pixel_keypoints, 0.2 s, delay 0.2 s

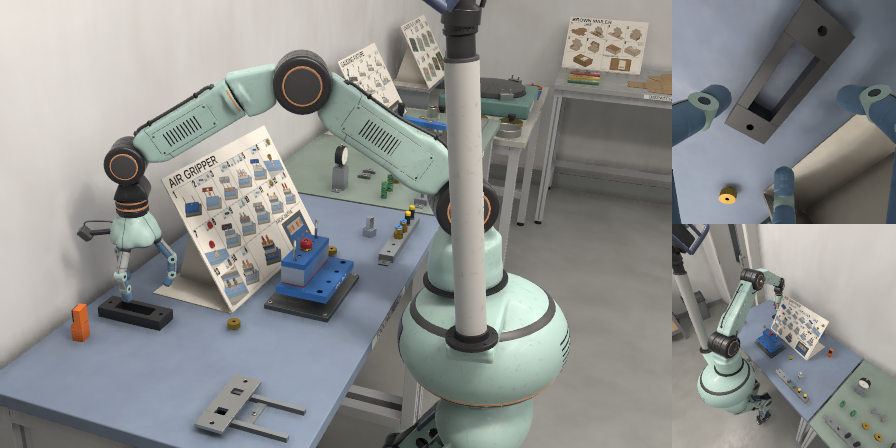R -383 114 1409, -2 91 40, 25 -39 89, 84, tips 0 -50 147, 43 25 147, -43 25 147. Base. Camera 768, 3 -91 -41

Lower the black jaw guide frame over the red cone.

R296521512285622511317584512t500500500i500500500m500500500 B500500500
